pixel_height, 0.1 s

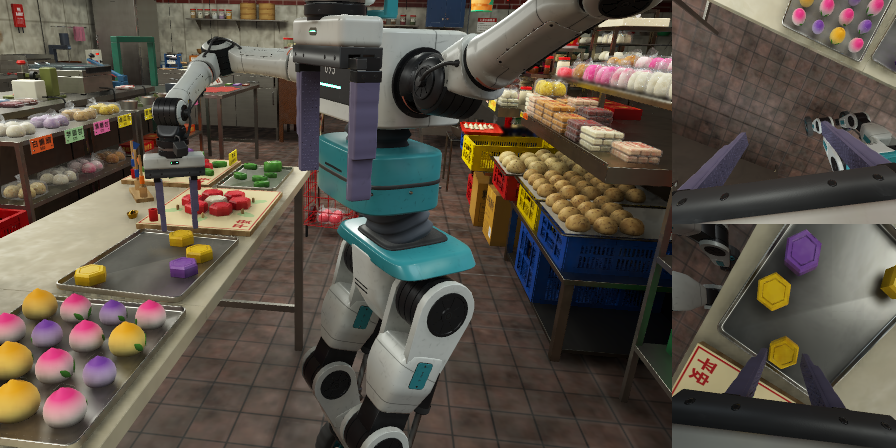R -356 415 1140, 0 100 1, -94 0 -33, 58. L -2 144 577, 0 100 0, -42 0 91, 128. Base. Camera 467, 1 34 94, 100 -2 0

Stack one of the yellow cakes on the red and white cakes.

R179223052499500500504 L330172323 B500500500
